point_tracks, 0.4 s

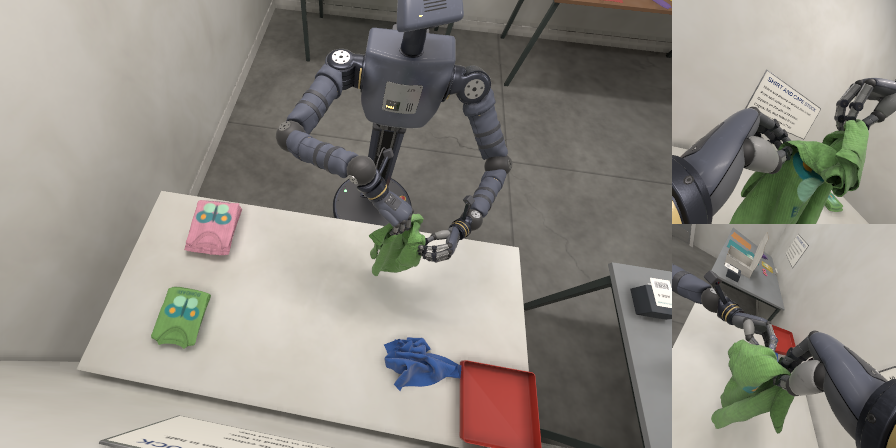R 184 -1 902, 14 50 85, 81 44 -39, 2, tips 16 36 126, 21 54 126, 4 53 127, -13 47 122, -28 49 109. L 268 67 966, -99 14 6, -4 -62 78, 0, tips 15 -44 122, 20 -59 124, 4 -58 124, -12 -55 122, -28 -58 109. Base. Camera 1298, 1 -42 -91
0: (399.2, 199.2, 0.799)
1: (394.4, 220.9, 0.906)
2: (401.0, 224.2, 0.897)
3: (0.016, 0.036, 0.126)
4: (0.021, 0.054, 0.126)
5: (0.004, 0.053, 0.127)
6: (-0.013, 0.047, 0.122)
7: (-0.028, 0.049, 0.109)
10: (459.1, 239.4, 0.959)
11: (419.5, 242.3, 0.974)
12: (421.2, 246.7, 0.958)
13: (0.015, -0.044, 0.122)
14: (0.020, -0.059, 0.124)
15: (0.004, -0.058, 0.124)
16: (-0.012, -0.055, 0.122)
17: (-0.028, -0.058, 0.109)
base: (0.000, 0.000, 0.000)

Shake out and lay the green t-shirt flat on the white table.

0: (395.1, 198.9, 0.798)
1: (390.7, 221.1, 0.904)
2: (396.2, 224.8, 0.895)
3: (0.015, 0.049, 0.122)
4: (0.021, 0.046, 0.124)
5: (0.004, 0.046, 0.124)
6: (-0.013, 0.048, 0.122)
10: (464.9, 240.0, 0.929)
11: (423.5, 241.7, 0.964)
12: (424.2, 246.5, 0.950)
13: (0.016, -0.049, 0.120)
14: (0.021, -0.054, 0.123)
15: (0.004, -0.057, 0.123)
